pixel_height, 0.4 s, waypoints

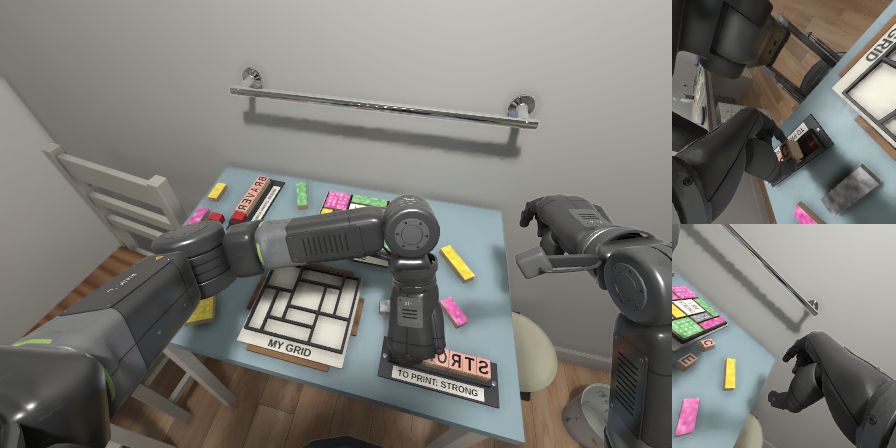R 294 399 311, 6 94 33, 8 -33 94, 34, tips 14 13 124, 15 80 125, 7 44 74, -10 40 66, -21 39 60. L 118 524 199, 34 94 9, 24 -18 95, 14, tips 15 -26 124, 15 -65 125, 7 -45 63, -10 -43 56, -22 -42 51. Base. Camera 589, -1 75 66, 100 2 0

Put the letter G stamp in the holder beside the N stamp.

R528240190500500500499i500500500m500500500r500500500l500500500 L411347048498500499486t501483495i502517495m500500500r500501500l501501501 B500500500
